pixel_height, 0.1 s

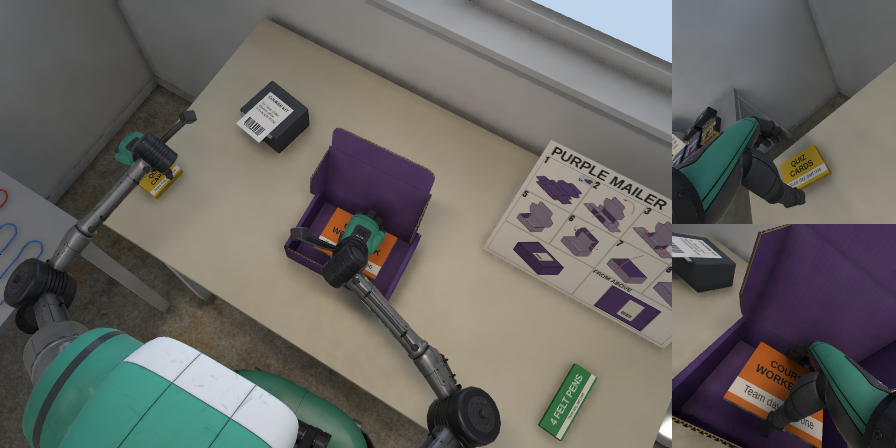R 22 1130 392, -10 99 8, 48 -2 88, 96, tips 15 -10 124, 21 106 124, 4 107 125, -12 106 122, -28 99 105. L -422 1116 574, -1 100 2, 79 2 -61, 83, tips 15 2 124, 21 -95 126, 4 -95 126, -13 -96 122, -27 -97 106. Base. Camera 1197, -1 93 36, 100 1 0

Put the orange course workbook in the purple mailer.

R350244036500500500490t499516504i500492502m500496501r501496501l500502499 L152161081t500500500i500500500m500500500r500500500l500500500 B500500500
